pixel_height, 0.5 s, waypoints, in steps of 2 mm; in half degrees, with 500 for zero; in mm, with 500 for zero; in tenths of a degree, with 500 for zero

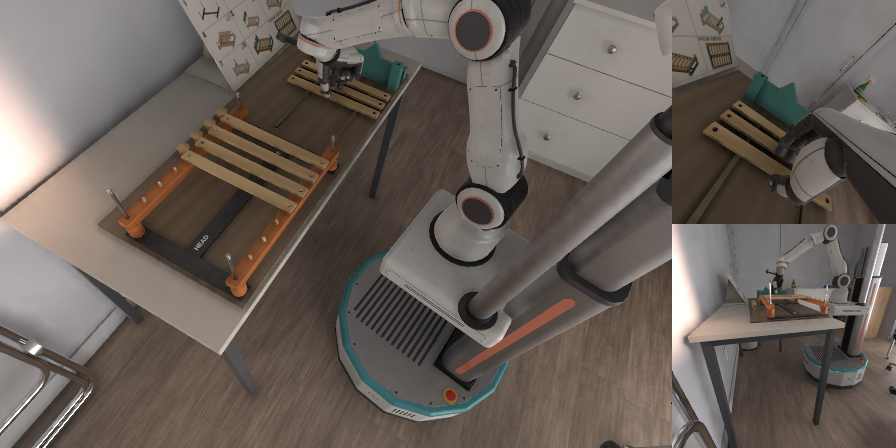R 49 778 987, 2 100 5, 48 -6 88, 33, tips 21 39 177, 34 93 179, 9 93 178, -14 57 94, -30 56 85. Base. Camera 1617, 7 84 54, 100 -8 0

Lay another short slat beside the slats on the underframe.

R331091412500500500499t500500500m500500500r500500499l500500500 B500500500
